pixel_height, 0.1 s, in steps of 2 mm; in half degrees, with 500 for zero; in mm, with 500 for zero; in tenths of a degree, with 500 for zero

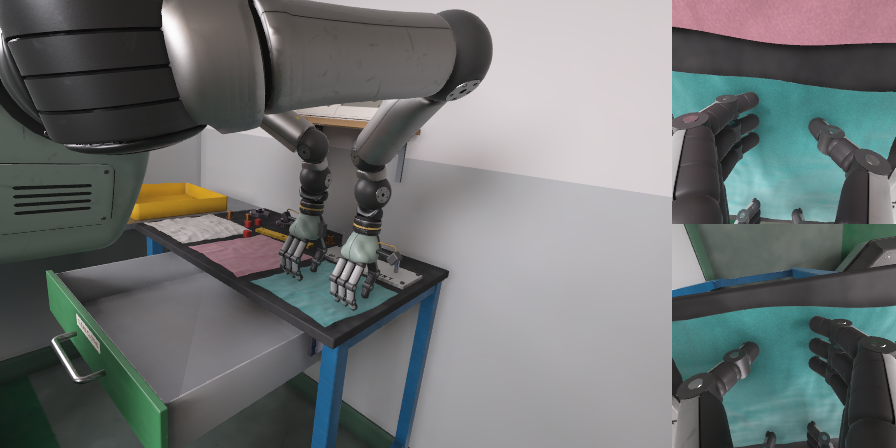R 82 342 702, -3 100 -3, -68 -4 -73, 49, tips 0 -34 145, 23 33 147, 0 33 147, -23 33 147. L -44 342 821, -3 100 -2, 69 4 72, 49, tips 0 34 145, 23 -33 147, 0 -32 147, -23 -33 147. Base. Camera 1153, 3 25 97, 99 -11 0

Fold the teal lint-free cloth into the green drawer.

R355295404500500500501t500500500i500500500m500500500r500500500 L303269404500500500501t500500500i500500500m500500500r500500500 B500500500
